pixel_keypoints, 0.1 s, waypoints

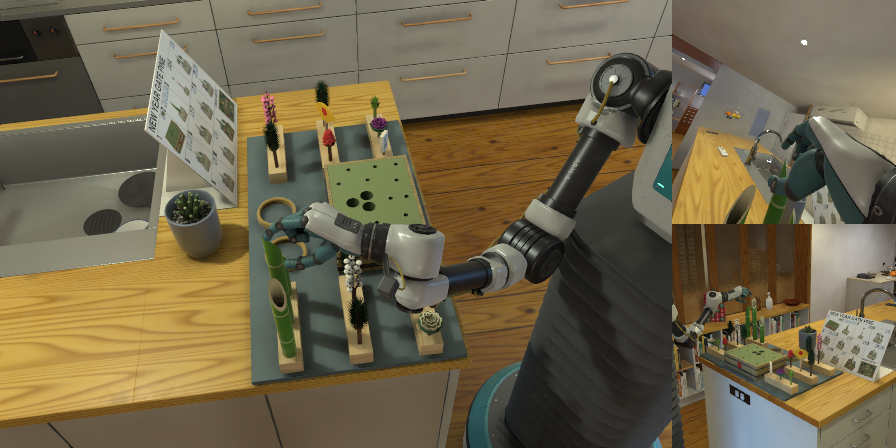R -89 40 972, -81 36 47, -55 -76 -36, 28, tips 15 17 124, 16 76 125, 6 43 75, -10 40 66, -21 39 60. Base. Camera 1054, -6 -67 -74

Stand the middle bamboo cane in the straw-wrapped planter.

R497506505451579493436546512t500500500i500500500m500500500r500500500l500500500
